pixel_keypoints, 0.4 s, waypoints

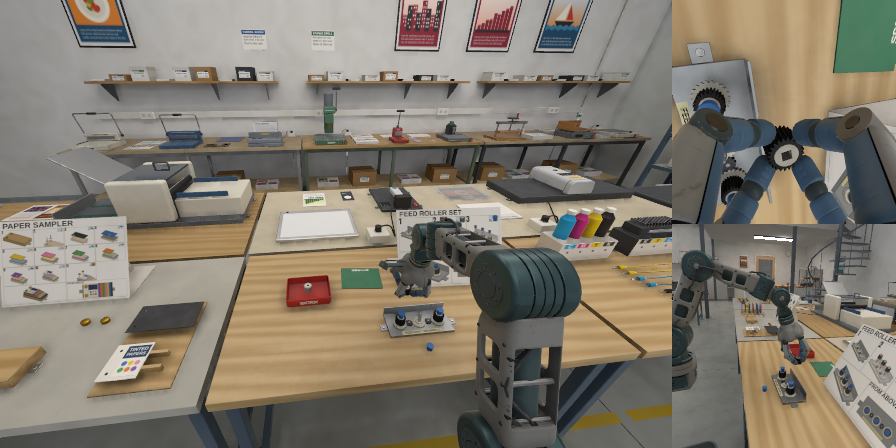R 230 206 830, -1 67 74, 69 -53 49, 27, tips 0 -23 157, 23 0 156, 0 23 157, -23 0 157. Base. Camera 702, 0 -87 -49

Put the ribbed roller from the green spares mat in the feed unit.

R594591459581625466587615457t500508497i488500495m500488495r514500494
